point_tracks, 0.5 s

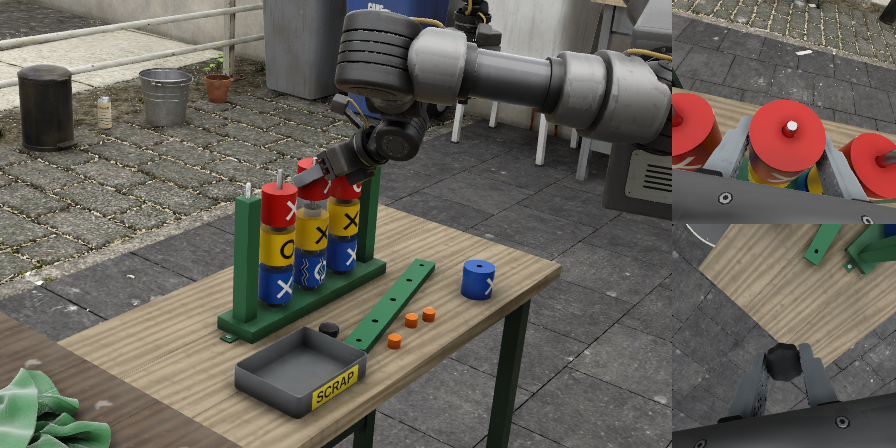R 246 -254 1833, -6 92 38, -94 8 -34, 29. L -39 -82 1618, -68 30 67, 61 -27 74, 57. Base. Camera 783, 6 -92 -38
0: (470.1, 28.9, 1.787)
1: (474.2, 90.8, 1.841)
2: (451.4, 91.7, 1.824)
10: (361.3, 149.8, 1.538)
11: (326.1, 169.6, 1.647)
12: (297.4, 180.0, 1.590)
base: (0.000, 0.000, 0.000)

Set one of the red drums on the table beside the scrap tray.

0: (470.7, 28.7, 1.787)
1: (472.1, 90.7, 1.839)
2: (454.4, 91.3, 1.826)
10: (365.7, 99.7, 1.487)
11: (326.8, 124.2, 1.591)
12: (302.0, 131.8, 1.543)
